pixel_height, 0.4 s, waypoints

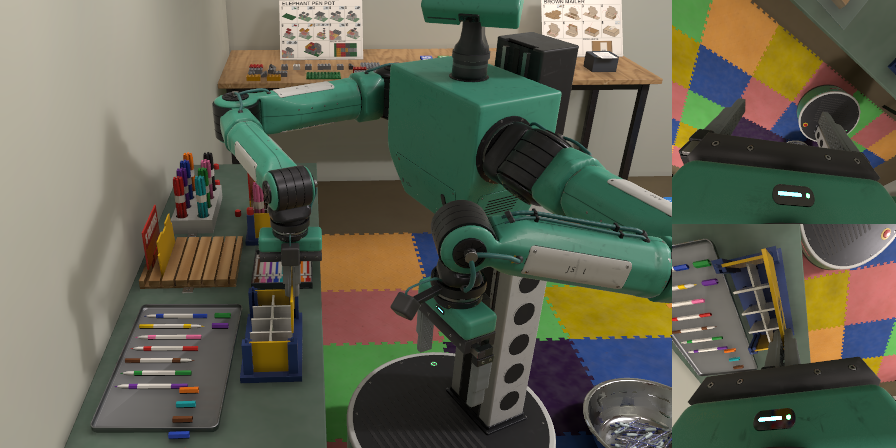R -81 690 1014, 0 100 0, 100 0 4, 3. L 156 600 690, 0 100 0, -44 0 90, 110. Base. Camera 850, 0 48 88, 100 0 0

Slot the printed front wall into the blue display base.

R291303125500500500497 L448367250500500500500 B500500500
